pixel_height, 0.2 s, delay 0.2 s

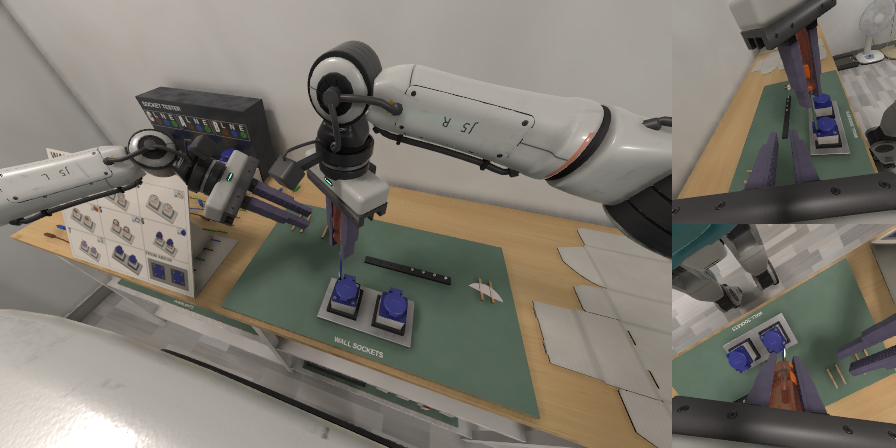R 10 328 251, 0 100 0, -57 0 82, 25. L -67 329 322, 83 55 0, -12 19 -97, 20. Base. Camera 544, 0 74 68, 100 0 0

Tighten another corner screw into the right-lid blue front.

R340243217500389500475 L303216215 B500500500
